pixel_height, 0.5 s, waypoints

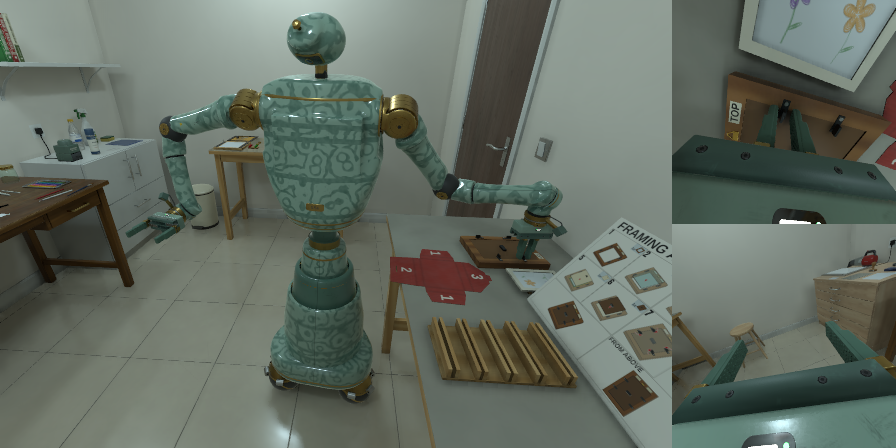R -616 503 894, -32 7 -95, -95 1 32, 110. L 629 537 874, 0 100 0, -100 0 -5, 18. Base. Camera 573, 1 45 90, 100 -2 0

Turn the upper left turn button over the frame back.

R143235070 L523251047500496500500 B500500500
